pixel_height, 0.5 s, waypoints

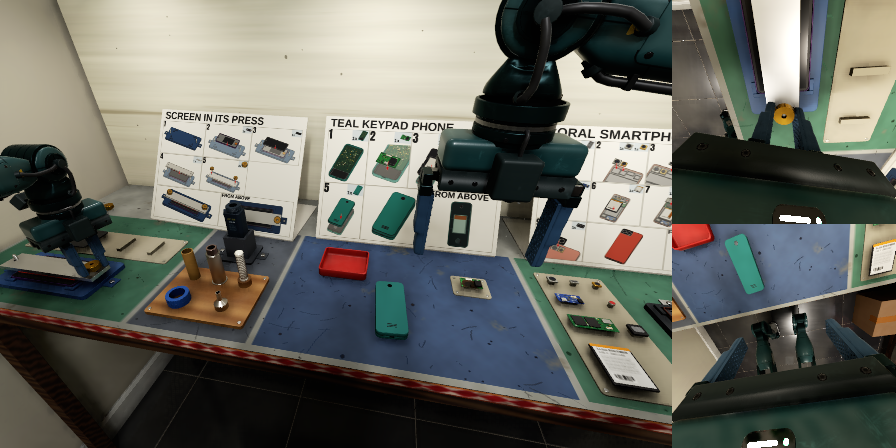R 154 191 266, 0 100 0, 98 0 -18, 110. L -483 374 461, 1 100 0, 45 0 89, 26. Base. Camera 417, 0 52 86, 100 0 0

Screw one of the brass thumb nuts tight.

R475246227 L090264043502574500515
